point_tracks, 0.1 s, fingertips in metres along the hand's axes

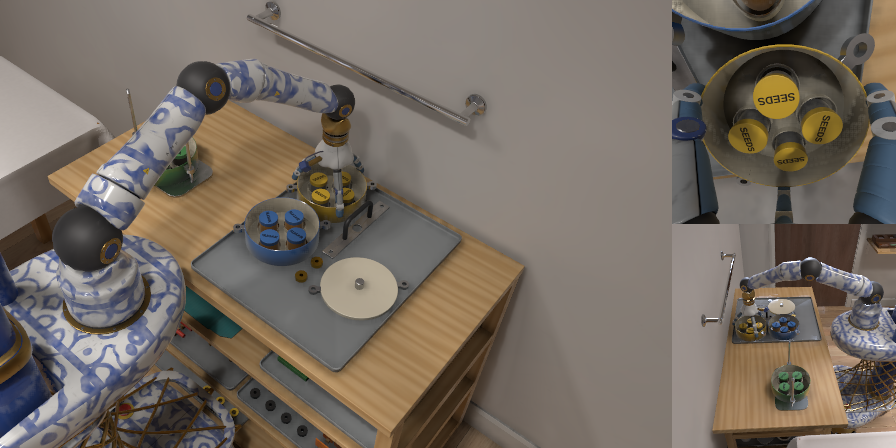R -10 -90 1595, -6 69 72, -20 -72 67, 142, tips 0 -92 141, 81 47 140, -82 47 140. Base. Camera 1121, 5 -70 -71
0: (333.7, 148.0, 1.508)
1: (337.7, 209.5, 1.540)
2: (324.6, 164.2, 1.649)
3 thumb: (0.000, -0.092, 0.141)
4 index: (0.081, 0.047, 0.140)
5 middle: (-0.082, 0.047, 0.140)
base: (0.000, 0.000, 0.000)

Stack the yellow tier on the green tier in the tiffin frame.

0: (333.6, 148.2, 1.509)
1: (337.6, 209.6, 1.541)
2: (324.6, 164.4, 1.650)
3 thumb: (0.000, -0.074, 0.147)
4 index: (0.054, 0.031, 0.150)
5 middle: (-0.055, 0.032, 0.149)
